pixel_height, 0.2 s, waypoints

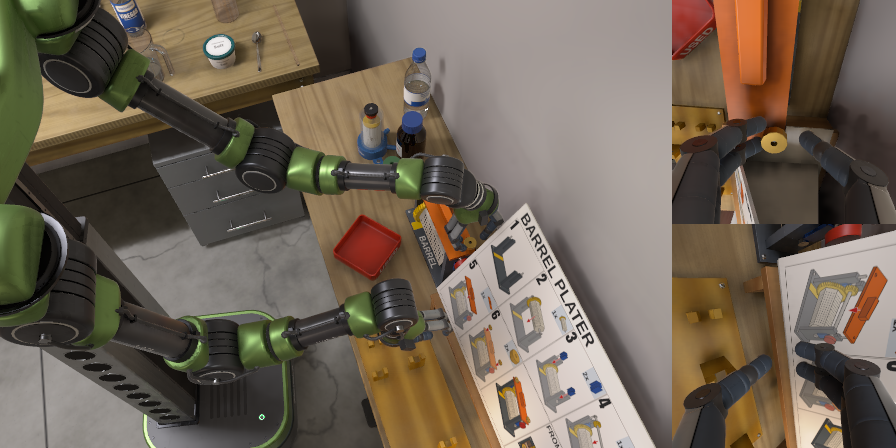R 114 1235 424, 62 76 18, 74 -64 21, 23, tips 0 -21 145, 12 20 146, -12 19 147. L 206 1188 610, 6 99 -12, 96 -3 28, 34, tips 0 24 145, 12 -26 147, -12 -27 147. Base. Camera 1356, -6 87 48, 100 7 0

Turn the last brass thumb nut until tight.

R434329121500501499501t500499500i500501501m500501500 L461241169500500500496t500500500i500504499m500504499 B500500500
